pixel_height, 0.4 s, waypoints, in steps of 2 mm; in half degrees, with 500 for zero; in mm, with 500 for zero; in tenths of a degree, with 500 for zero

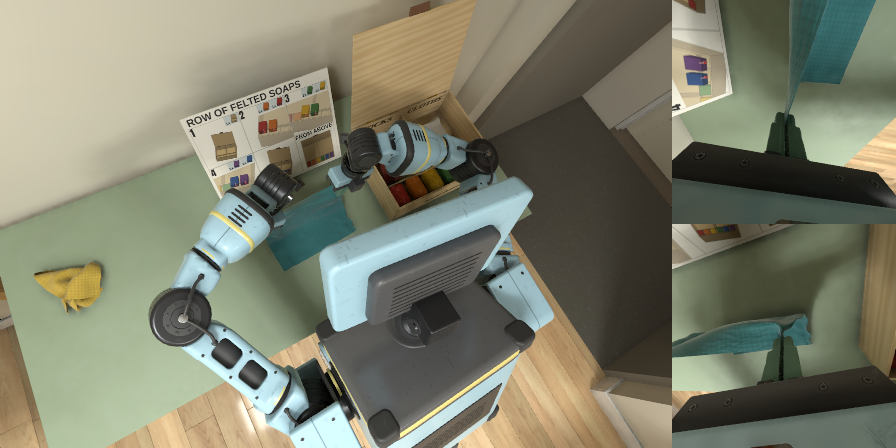R 102 889 379, -16 98 -10, 86 18 47, 2. L -109 881 282, -24 97 -7, 41 3 -91, 2. Base. Camera 1868, 10 95 30, 99 -10 0

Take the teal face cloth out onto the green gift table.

R325180448505498492501 L254209452504500490501 B500500500
